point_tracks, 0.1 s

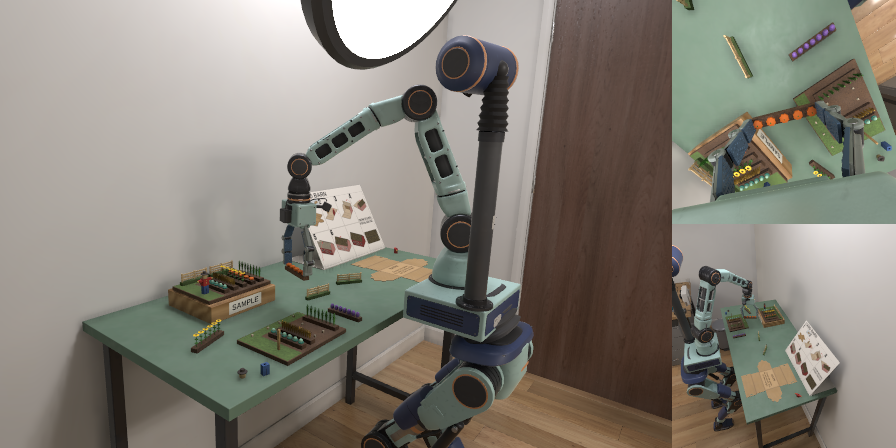R -109 116 1350, -4 97 23, 55 21 -80, 104. Base. Camera 554, 3 -98 -22
0: (297.3, 222.6, 1.322)
1: (285.9, 258.0, 1.399)
2: (307.4, 270.3, 1.300)
base: (0.000, 0.000, 0.000)

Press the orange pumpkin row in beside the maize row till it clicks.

0: (302.6, 228.2, 1.276)
1: (289.2, 265.7, 1.344)
2: (314.4, 276.8, 1.260)
